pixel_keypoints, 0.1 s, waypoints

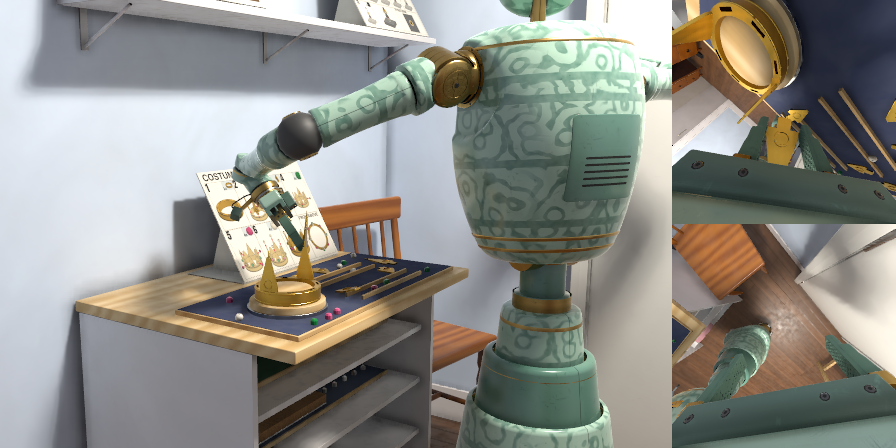R 699 -272 2027, 0 99 17, 90 -7 44, 110. L -83 42 1606, 55 80 -22, 8 21 97, 43. Base. Camera 438, 0 -99 -17

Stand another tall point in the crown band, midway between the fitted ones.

R747291500727356500761355500 L405467467438533464426536471 B500500499
